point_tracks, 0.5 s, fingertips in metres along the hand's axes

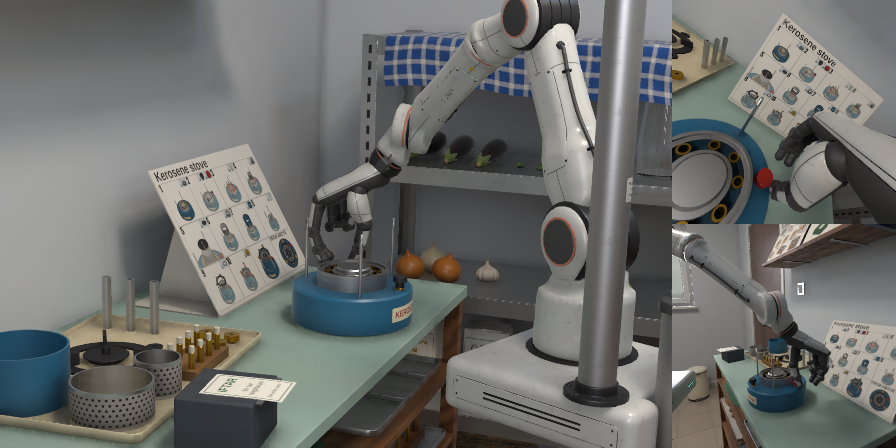R 5 61 2148, -3 98 21, -92 -11 38, 34, tips 21 37 177, 33 93 178, 9 93 178, -14 57 94, -31 56 85. Base. Camera 607, 2 -98 -21
0: (339.9, 193.8, 2.123)
1: (350.5, 255.7, 2.137)
2: (325.1, 252.3, 2.158)
3 thumb: (0.021, 0.037, 0.177)
4 index: (0.033, 0.093, 0.178)
5 middle: (0.009, 0.093, 0.178)
6 ring: (-0.014, 0.057, 0.094)
7 little: (-0.031, 0.056, 0.085)
base: (0.000, 0.000, 0.000)

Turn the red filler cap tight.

0: (343.4, 195.1, 2.114)
1: (354.2, 257.3, 2.129)
2: (328.5, 253.9, 2.149)
3 thumb: (0.026, 0.038, 0.177)
4 index: (0.033, 0.092, 0.178)
6 ring: (-0.014, 0.058, 0.093)
7 little: (-0.031, 0.056, 0.084)
